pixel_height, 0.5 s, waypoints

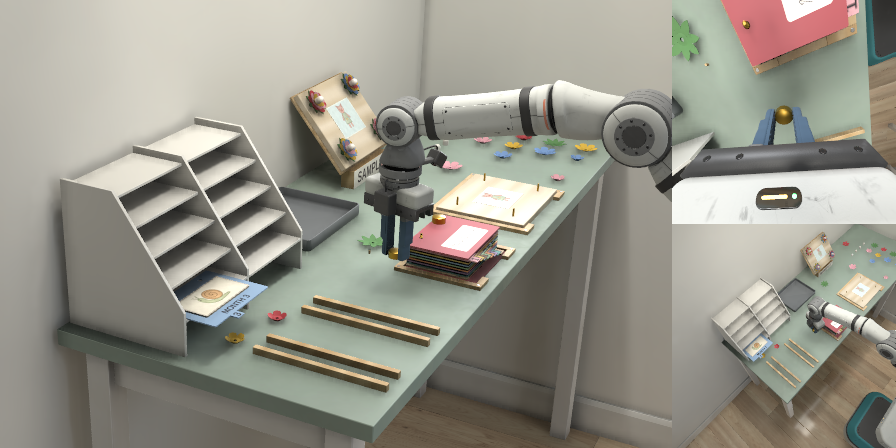R 122 754 1668, 0 100 0, 73 0 -68, 24. Base. Camera 823, 1 39 92, 100 -3 0

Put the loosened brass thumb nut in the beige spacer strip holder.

R389278022500567501476 B500500500
